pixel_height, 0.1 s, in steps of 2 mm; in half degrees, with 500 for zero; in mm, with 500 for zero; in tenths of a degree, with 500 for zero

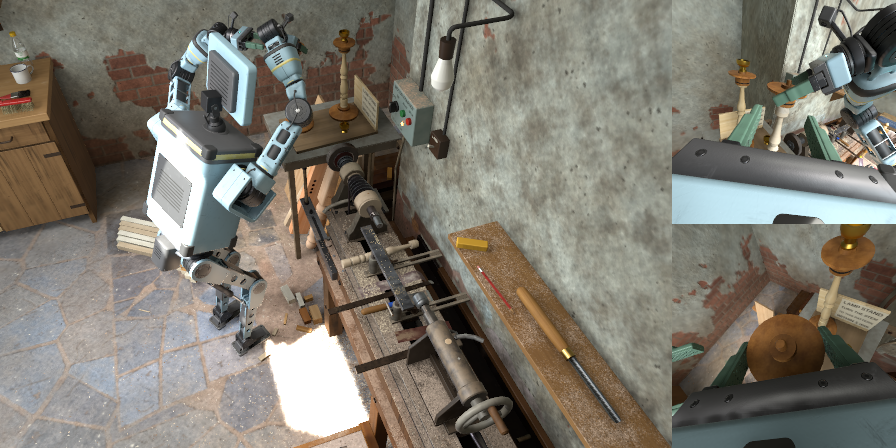R -173 1028 1944, 34 66 67, 90 -1 -44, 91. L -294 1025 1986, 95 3 -33, -33 2 -95, 60. Base. Camera 2450, 0 72 69, 100 1 0

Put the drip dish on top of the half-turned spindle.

R293047710500500500490 L263042712 B500500500
